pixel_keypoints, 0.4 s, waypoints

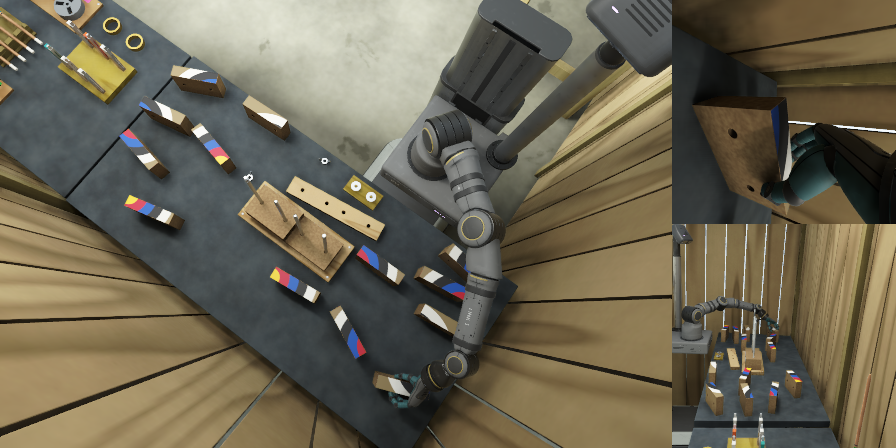R 157 426 1154, -63 -1 78, -24 95 -19, 31, tips 13 16 105, 18 59 106, 4 59 105. Base. Camera 1296, 0 -19 -98

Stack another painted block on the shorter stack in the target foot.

R599753474558725465556745468t501523494i500487496m500494498 B500500500
